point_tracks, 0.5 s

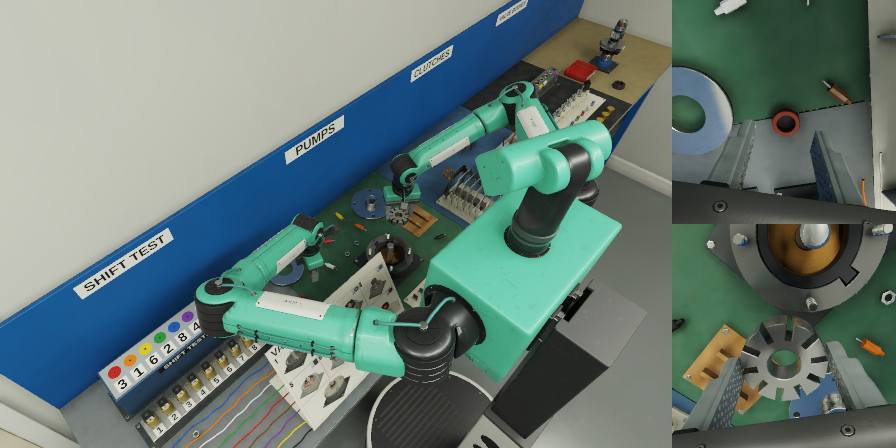R 212 -33 1483, 2 63 78, -99 10 -6, 68. L -76 146 1352, 2 64 77, 40 70 -59, 45. Base. Camera 1273, -2 -64 -77
0: (401.1, 188.6, 1.390)
1: (410.5, 211.8, 1.485)
2: (385.0, 214.5, 1.480)
10: (307.7, 247.3, 1.259)
11: (314.3, 278.7, 1.332)
12: (306.4, 262.5, 1.371)
base: (0.000, 0.000, 0.000)

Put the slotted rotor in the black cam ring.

0: (393.8, 212.0, 1.341)
1: (402.2, 234.5, 1.437)
2: (379.1, 237.7, 1.430)
10: (306.8, 247.7, 1.258)
11: (313.3, 279.2, 1.331)
12: (305.6, 262.8, 1.370)
